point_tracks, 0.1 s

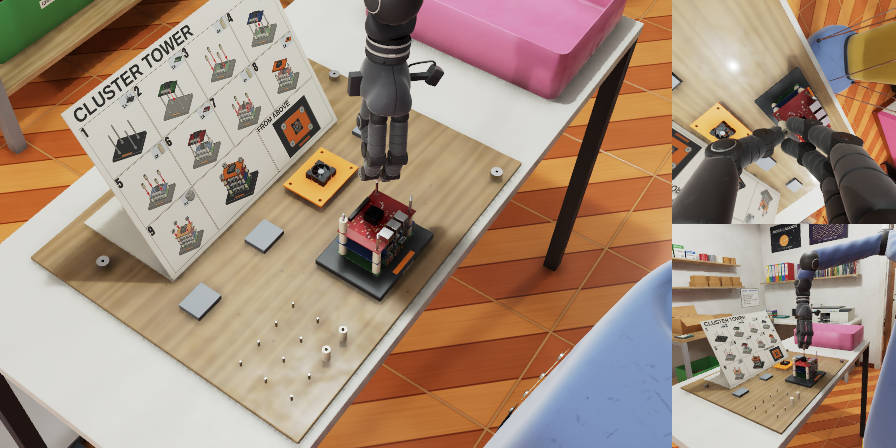R 56 -86 1272, -7 79 61, 24 61 -76, 0, tips 0 -10 176, 15 12 178, -15 7 176. Camera 1088, 0 -62 -78
0: (381.7, 92.1, 1.198)
1: (371.7, 160.5, 1.279)
2: (375.4, 168.2, 1.264)
3: (0.000, -0.010, 0.176)
4: (0.015, 0.012, 0.178)
5: (-0.015, 0.007, 0.176)

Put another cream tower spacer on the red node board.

0: (381.8, 92.0, 1.198)
1: (371.7, 160.4, 1.279)
2: (375.4, 168.1, 1.264)
3: (0.000, -0.006, 0.174)
4: (0.015, 0.006, 0.176)
